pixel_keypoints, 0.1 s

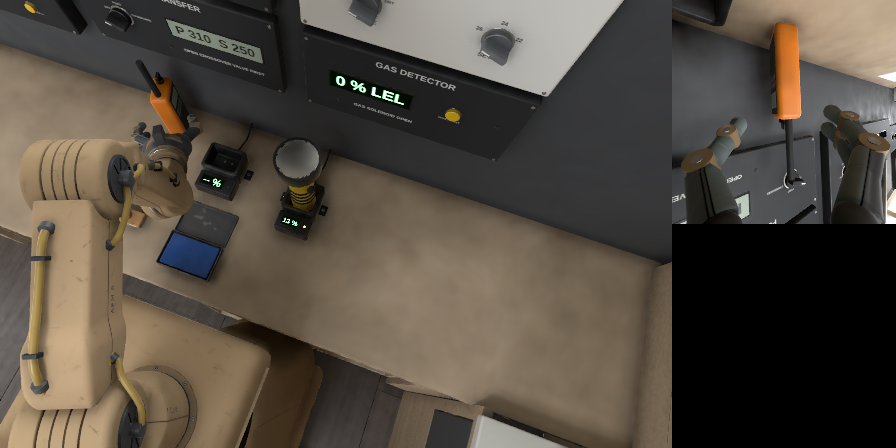R -305 -178 780, -28 -61 74, -95 29 -12, 71, tips 0 -43 122, 10 43 123, -10 43 123. Camera 824, 2 -33 -94

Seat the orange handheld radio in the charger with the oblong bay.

R332402502356343501309361502t500500500i500501500m500501500
